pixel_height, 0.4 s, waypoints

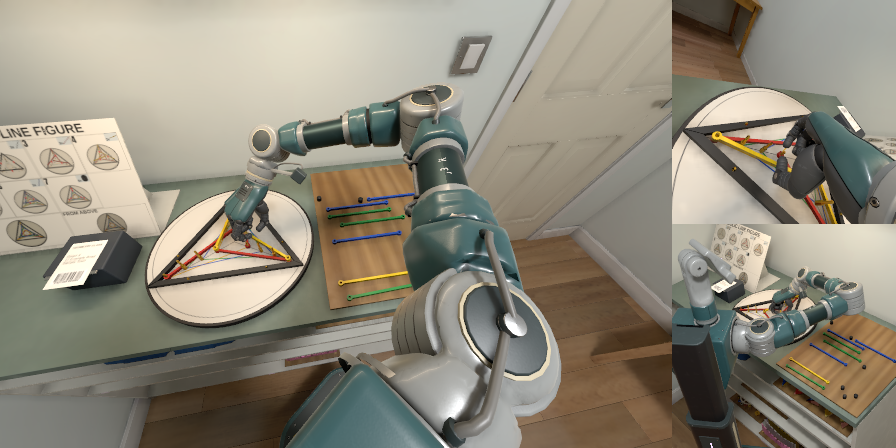R -205 455 330, -6 99 -10, -60 -11 -79, 6, tips 17 32 107, 18 62 108, 7 43 74, -10 40 66, -22 39 59. Base. Head -45 51. Camera 518, 0 78 62, 100 0 0

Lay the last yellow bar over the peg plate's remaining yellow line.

R309249059500462500500t500500499i500500500m500500500r500500500l500500500 B500500500 E501500
